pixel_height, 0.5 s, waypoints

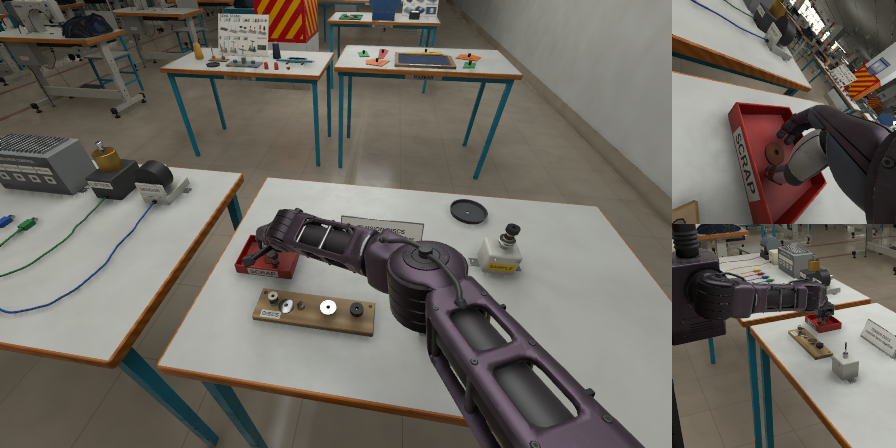R -155 527 476, -6 99 9, -52 -11 85, 38, tips 13 13 104, 21 64 105, 5 63 105, -8 35 51, -18 34 45. Base. Camera 546, 0 67 74, 100 0 0

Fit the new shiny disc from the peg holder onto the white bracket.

R267243058500500500501t500501501i500500500m500500500r500499503l500498503 B500500500
